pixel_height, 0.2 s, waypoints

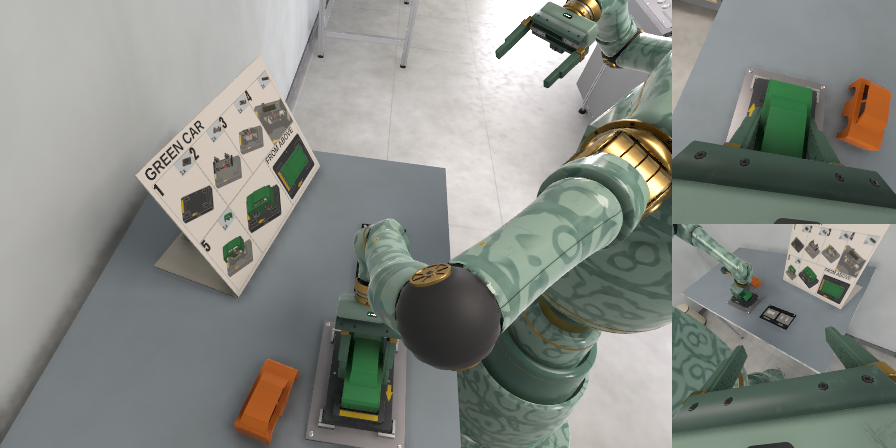R 392 412 794, -68 57 -45, -56 -1 83, 110. L 88 690 292, -9 76 -64, -99 0 14, 57. Base. Camera 746, 5 75 66, 100 -6 0

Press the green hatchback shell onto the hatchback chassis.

R524064334500500500500 L362373048500500500491 B500500500
